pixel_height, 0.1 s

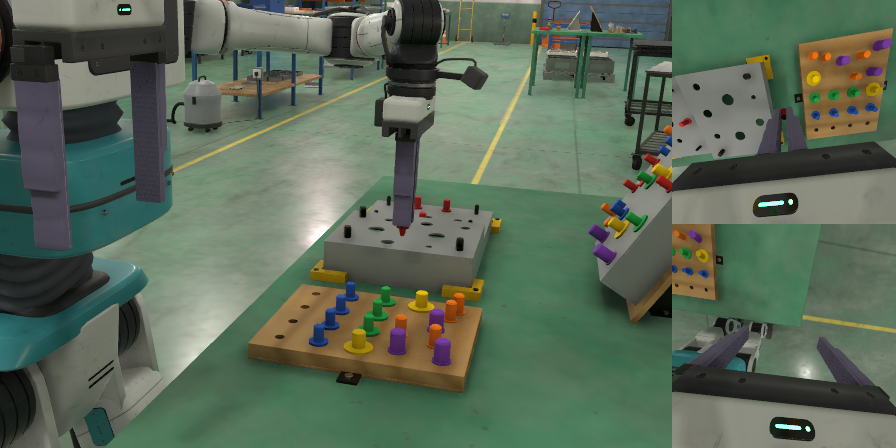R -176 169 586, 0 100 0, -27 0 -96, 128. L 102 293 1021, -1 100 0, -28 -1 -96, 10. Base. Camera 413, 1 29 96, 100 -3 0

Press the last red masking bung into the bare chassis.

R106206244500500500500 L420210117501500499490 B500500500
